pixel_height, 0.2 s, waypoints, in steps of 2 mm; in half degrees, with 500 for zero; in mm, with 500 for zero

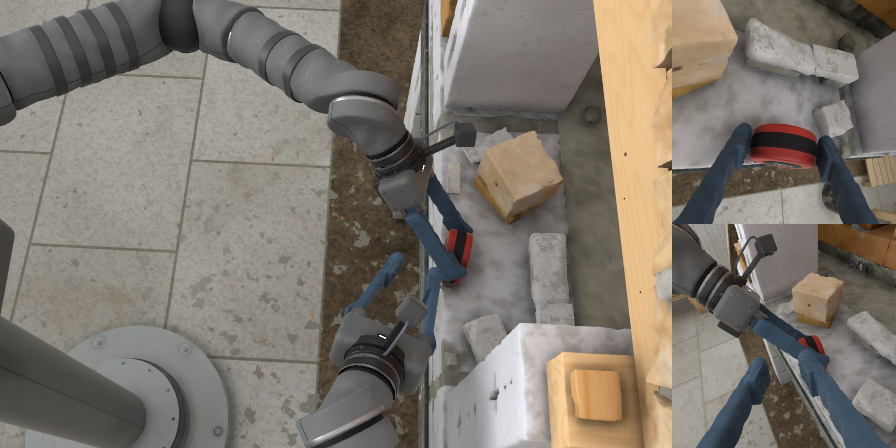R 98 798 267, 34 50 80, 92 0 -39, 32. L 170 889 336, 53 69 -48, -24 -42 -87, 69. Camera 1934, 0 92 39, 100 0 0

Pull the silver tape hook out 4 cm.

R415266563500500500497 L454222553500501500490
